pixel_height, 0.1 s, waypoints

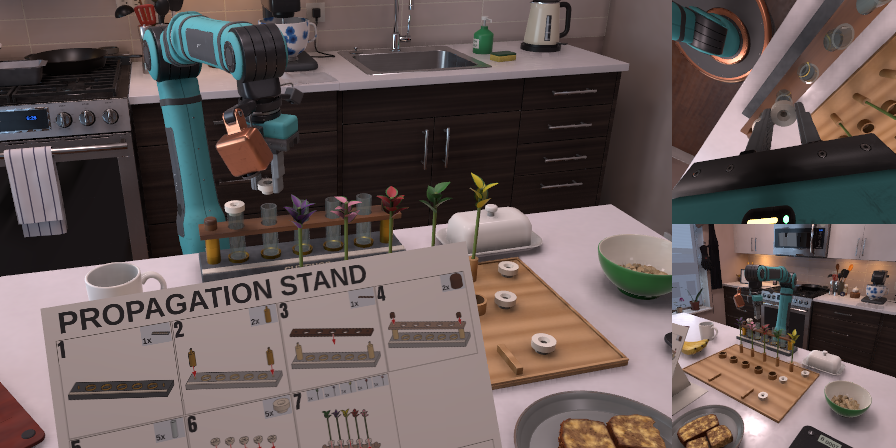R -121 421 1079, 2 100 5, 92 0 -39, 31. Camera 582, 0 42 91, 100 1 0

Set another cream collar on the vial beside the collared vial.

R267195138522499491495
